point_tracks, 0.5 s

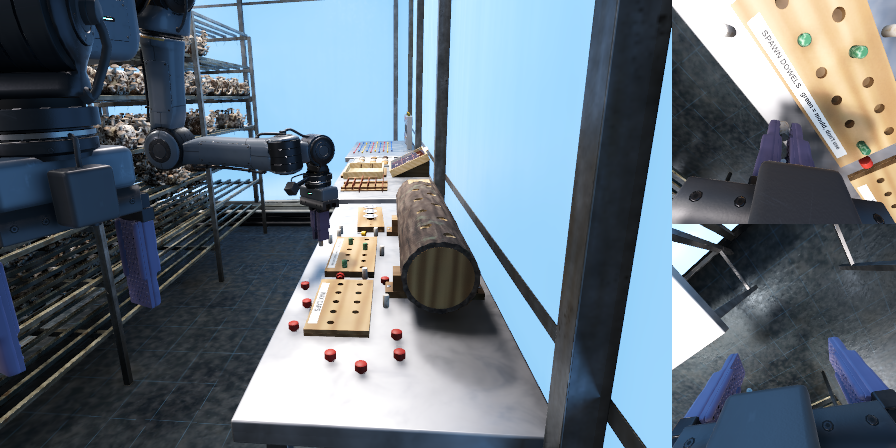R -189 70 325, 3 96 28, -50 26 -83, 94. L -38 26 1072, 4 96 28, 63 19 -76, 11. Base. Camera 381, -4 -96 -28
0: (47.0, 155.0, 0.291)
1: (147.5, 287.4, 0.372)
2: (-5.7, 355.0, 0.277)
10: (317.2, 185.6, 1.038)
11: (323.5, 234.8, 1.060)
12: (316.1, 232.2, 1.083)
base: (0.000, 0.000, 0.000)

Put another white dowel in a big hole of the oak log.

0: (47.7, 154.3, 0.291)
1: (148.3, 287.1, 0.371)
2: (-5.0, 354.7, 0.277)
10: (359.7, 159.2, 1.015)
11: (364.6, 209.5, 1.042)
12: (358.9, 208.2, 1.057)
